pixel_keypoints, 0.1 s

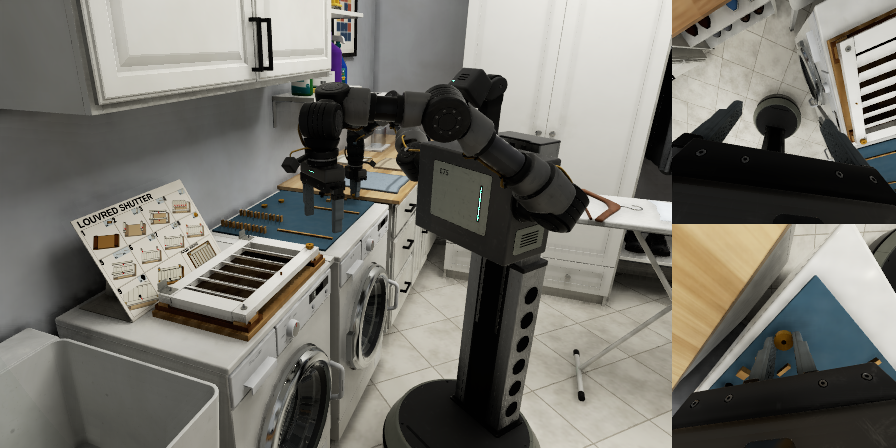R 86 -138 2116, 0 93 37, 56 31 -77, 24. L -29 -13 1008, 0 93 36, -52 -31 80, 110. Base. Camera 692, 0 -93 -37

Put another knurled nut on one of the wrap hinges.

R518400492516438490520440494 L485409499472477499501504499 B500500500
